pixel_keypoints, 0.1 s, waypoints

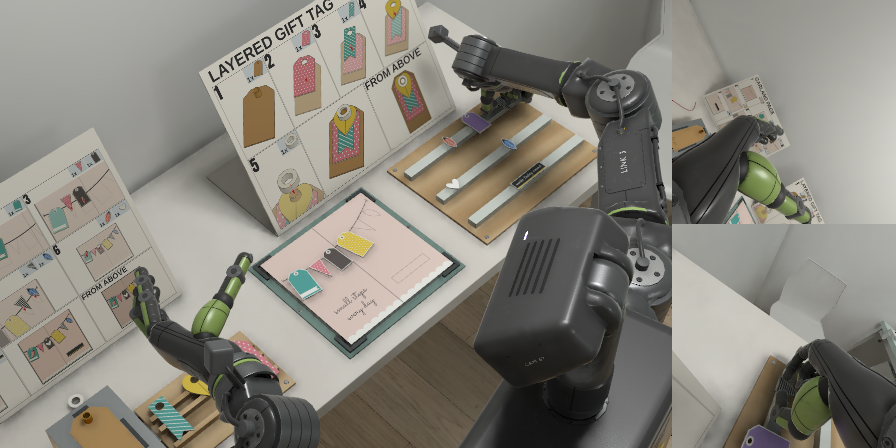R 290 -211 1983, 1 60 80, 73 -55 41, 6, tips 18 32 106, 18 61 108, 6 44 66, -10 41 59, -22 40 54. L -153 51 1198, 3 -79 61, 95 -17 -28, 96, tips 15 12 123, 21 -106 124, 4 -106 125, -13 -107 122, -28 -104 102. Base. Camera 1389, -5 -65 -76

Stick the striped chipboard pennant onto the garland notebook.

R671244497658321498666312497t500500499i500498499m500500501r501500500l500501499 L344715500407556500309582500 B500500500
